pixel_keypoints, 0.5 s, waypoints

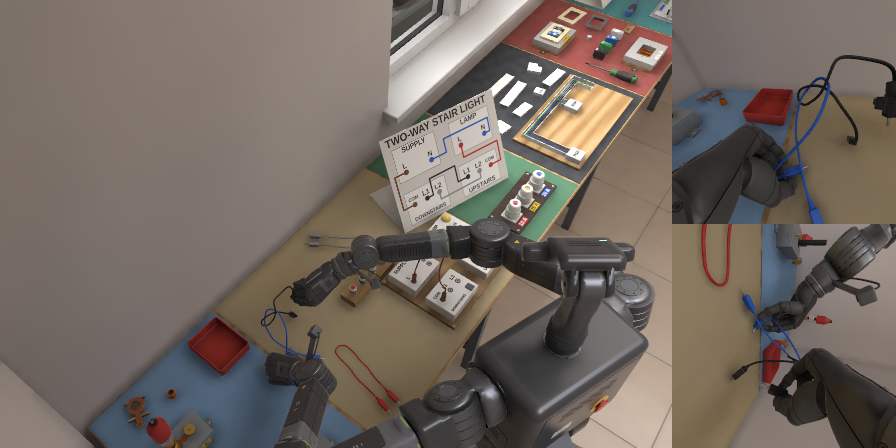R -104 180 1493, -74 13 66, -39 72 -57, 0, tips 15 37 124, 16 58 125, 7 45 63, -10 43 56, -22 42 51. L -126 348 1476, 9 14 99, 99 9 -11, 11, tips 15 -28 124, 15 -66 125, 7 -43 74, -10 -40 67, -21 -39 60. Base. Camera 1379, -3 -63 -78

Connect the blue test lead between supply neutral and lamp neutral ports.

R493598501461596501458605501t502517494i503484494m500500500r500500500l501499501 L445691508456699504448699503t500496500i500504500m500500499r500500498l500500500 B500500500
